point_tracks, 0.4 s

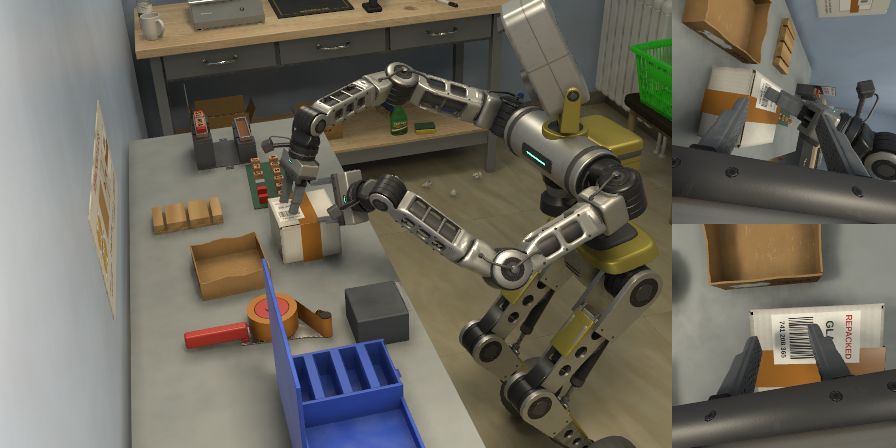R -111 -49 1924, -26 89 38, -42 -45 79, 49. L -35 -51 1779, -67 5 75, -17 -98 -9, 70. Base. Camera 1096, -6 -85 -52
0: (300.3, 155.8, 1.879)
1: (293.7, 208.7, 1.897)
2: (282.8, 196.1, 1.951)
10: (356.5, 195.9, 1.690)
11: (315.6, 179.6, 1.775)
12: (322.6, 220.1, 1.783)
base: (0.000, 0.000, 0.000)

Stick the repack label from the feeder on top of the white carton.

0: (300.4, 122.5, 1.888)
1: (295.6, 177.2, 1.898)
2: (281.5, 162.2, 1.969)
10: (362.8, 192.2, 1.671)
11: (321.1, 176.0, 1.756)
12: (328.2, 216.9, 1.764)
